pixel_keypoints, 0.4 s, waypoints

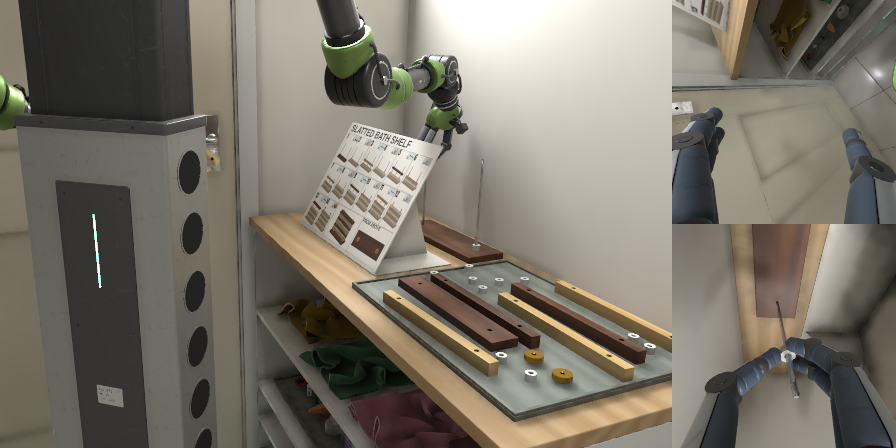R 235 -162 1606, -25 87 43, -80 6 -60, 6, tips 0 -11 145, 12 11 145, -12 14 146. L -417 13 1399, 33 43 84, -30 89 -34, 126, tips 0 75 145, 12 -74 147, -12 -74 147. Base. Camera 475, 2 -96 -28

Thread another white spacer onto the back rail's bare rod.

R607390512592452513588451515t500506497i500495499m500493498 L276470500296553500323464500t500500500i500500500m500500500 B500500500
